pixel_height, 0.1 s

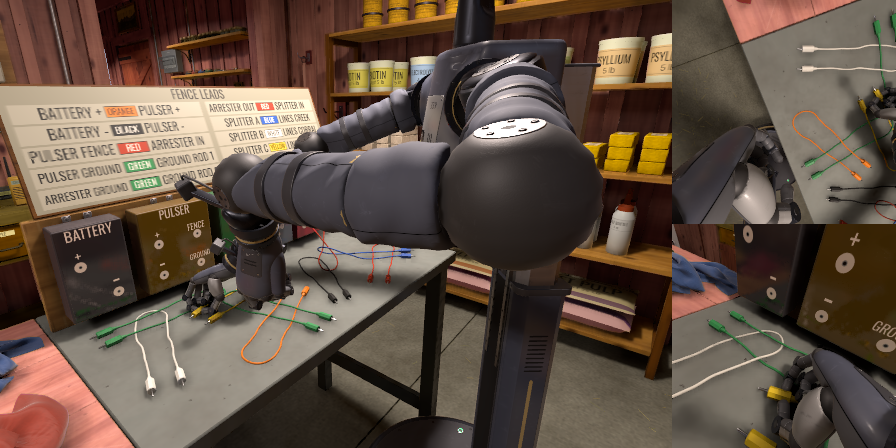R -327 474 775, -18 91 -38, -90 0 43, 1, tips 17 34 105, 20 58 108, 7 44 69, -10 40 61, -21 40 55. L -105 277 574, 26 48 84, 28 -87 41, 16, tips 17 -25 106, 17 -69 108, 6 -43 74, -10 -40 66, -21 -39 59. Base. Camera 471, -1 31 95, 100 2 0

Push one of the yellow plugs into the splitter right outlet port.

R199314000500500500499t502511494i500488493m500500498r500500498l500500498 L275274194500500500501t499500500m500500500r500500500l500500500 B500500500
